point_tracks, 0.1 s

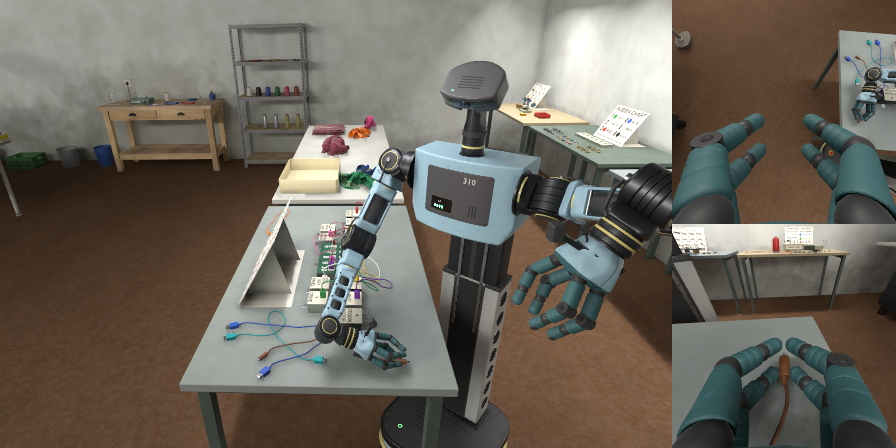R 181 379 1175, 94 35 3, -13 43 -90, 3, tips 19 -9 131, 19 10 131, -19 13 132, -19 -13 133. L 299 133 606, -54 77 34, -4 -43 90, 40, tips 19 28 131, 19 -28 131, -19 -28 131, -19 28 131. Base. Camera 888, -2 -90 -43
0: (359.0, 340.5, 1.171)
1: (397.9, 351.8, 1.185)
2: (398.0, 357.4, 1.164)
3: (0.019, -0.009, 0.131)
4: (0.019, 0.010, 0.131)
5: (-0.019, 0.013, 0.132)
6: (-0.019, -0.013, 0.133)
10: (598.0, 252.5, 0.565)
11: (527.2, 300.6, 0.633)
12: (546.7, 325.7, 0.579)
13: (0.019, 0.028, 0.131)
14: (0.019, -0.028, 0.131)
15: (-0.019, -0.028, 0.131)
16: (-0.019, 0.028, 0.131)
base: (0.000, 0.000, 0.000)

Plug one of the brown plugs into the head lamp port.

0: (359.2, 333.0, 1.160)
1: (398.5, 344.3, 1.174)
2: (398.6, 349.9, 1.153)
5: (-0.019, 0.004, 0.130)
6: (-0.019, -0.003, 0.129)
10: (597.9, 252.4, 0.565)
11: (527.2, 300.6, 0.633)
12: (546.7, 325.6, 0.579)
15: (-0.019, -0.027, 0.131)
